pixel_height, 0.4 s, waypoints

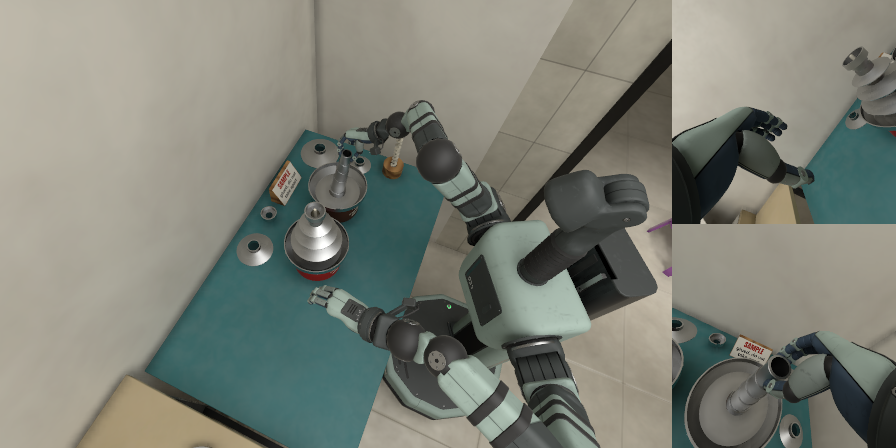R 53 837 738, -29 95 -15, -77 -13 63, 26, tips 13 19 104, 20 58 105, 5 57 105, -8 36 47. L 7 753 238, -39 90 21, 74 44 -52, 65, tips 13 0 105, 17 -78 105, 3 -78 105, -11 -79 102. Base. Camera 1135, 2 86 51, 100 -2 0

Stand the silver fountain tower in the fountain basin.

R345154296499500499485t501514497i499493499m500494498r500500500 L330304382500500500499t500499500i500501500m500500500r500501500 B500500500
